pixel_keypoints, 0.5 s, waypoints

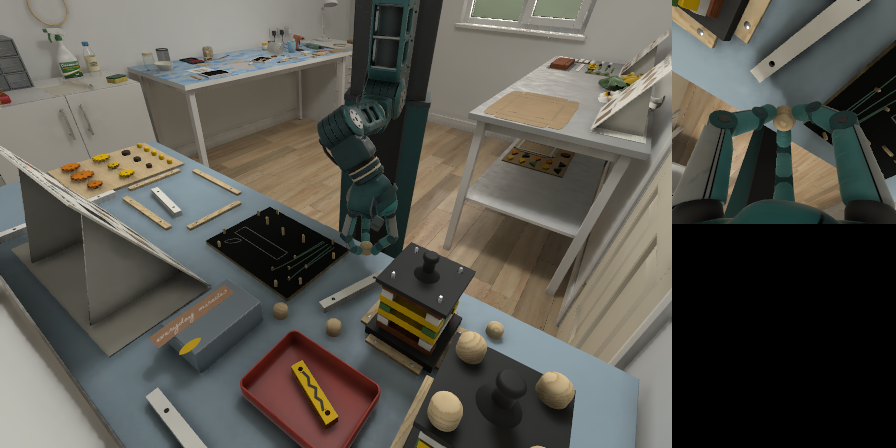R 63 44 715, -3 81 58, -87 -31 38, 21, tips 0 -19 152, 17 10 151, -17 10 152. Base. Camera 501, 3 -81 -58

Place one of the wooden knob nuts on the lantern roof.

R580385284576486314561482301t500507497i491495496m511494494 B500500500
